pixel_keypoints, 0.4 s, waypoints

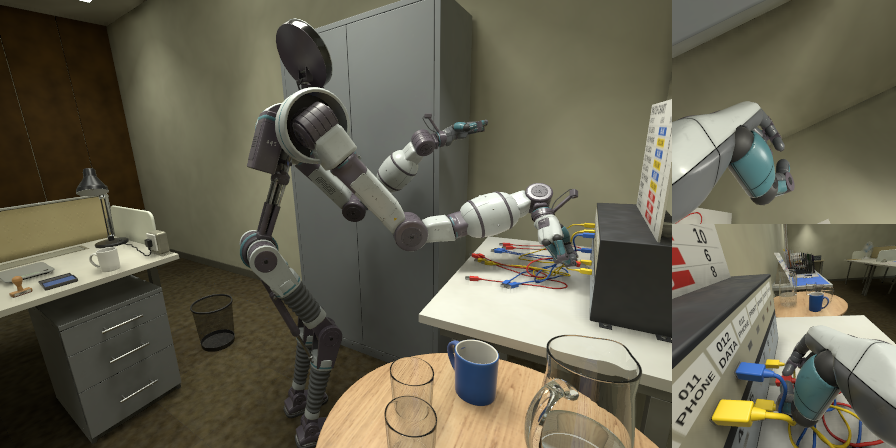R 708 123 987, 44 87 -21, -73 21 -65, 0, tips 23 44 132, 27 72 136, 9 56 78. L 590 -395 1292, 78 -8 -63, -60 24 -77, 7, tips 24 -39 133, 26 -78 135, 9 -54 93. Base. Camera 1251, -7 -97 -24

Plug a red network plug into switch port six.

R713508498738558501735562495t504518491i504481488m500500500 L618359500648348504650348497t500499500i500500500m500501500
